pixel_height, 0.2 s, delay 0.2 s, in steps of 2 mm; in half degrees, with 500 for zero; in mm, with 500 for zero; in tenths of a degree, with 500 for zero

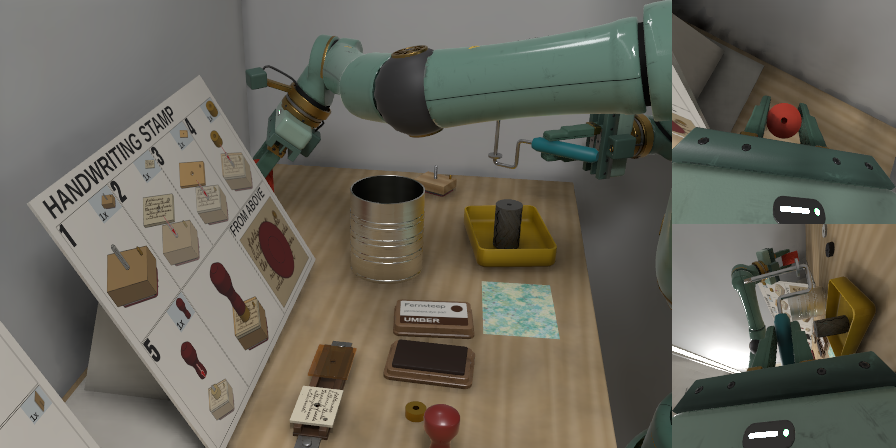R 318 415 1140, -96 -1 -29, -1 100 1, 21. L -130 446 1102, -61 79 -3, -5 0 100, 37. Base. Camera 1361, -1 43 90, 100 1 0

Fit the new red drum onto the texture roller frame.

R551145473500500500479 L292130491500518500490 B500500500
